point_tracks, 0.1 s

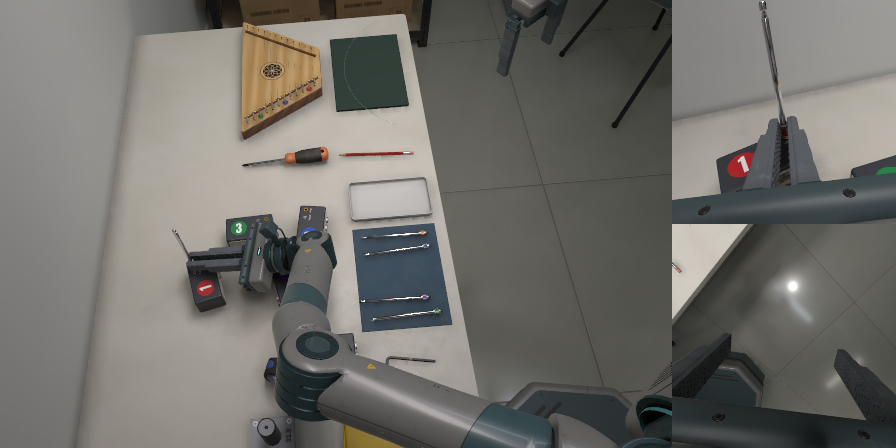R 400 -361 1253, 4 51 86, 77 -57 30, 128. L -283 75 1197, -95 7 30, 9 -86 50, 10. Camera 1126, -4 -51 -86
0: (538.9, 5.0, 1.149)
1: (500.5, 69.0, 1.231)
2: (547.7, 35.1, 1.275)
10: (248.4, 256.8, 1.161)
11: (195.9, 253.7, 1.205)
12: (192.9, 266.9, 1.190)

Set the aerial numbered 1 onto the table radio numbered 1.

0: (538.7, 5.1, 1.150)
1: (500.3, 69.1, 1.231)
2: (547.5, 35.1, 1.275)
10: (248.4, 256.5, 1.159)
11: (195.3, 255.6, 1.200)
12: (193.3, 264.5, 1.190)
